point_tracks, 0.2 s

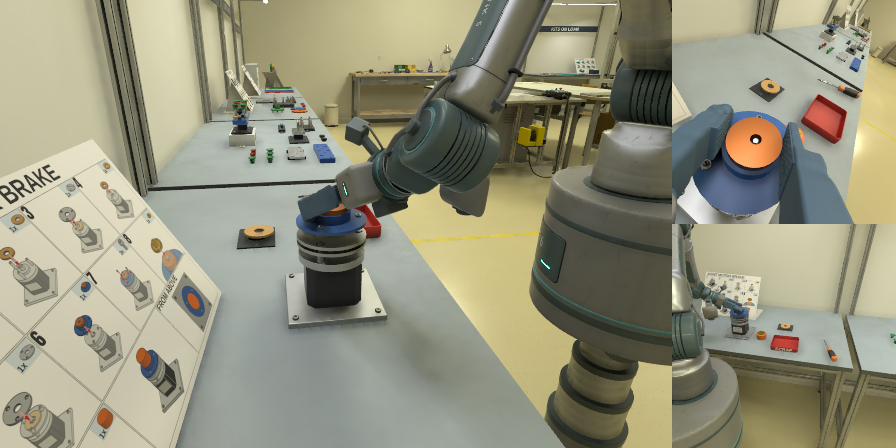R 10 -37 641, -42 17 89, 86 -26 45, 55. Base. Camera 376, 0 -92 -38
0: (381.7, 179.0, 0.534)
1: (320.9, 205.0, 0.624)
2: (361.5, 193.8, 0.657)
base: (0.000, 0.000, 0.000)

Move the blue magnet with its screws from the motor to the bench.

0: (382.3, 164.9, 0.527)
1: (323.3, 192.6, 0.619)
2: (359.2, 183.4, 0.648)
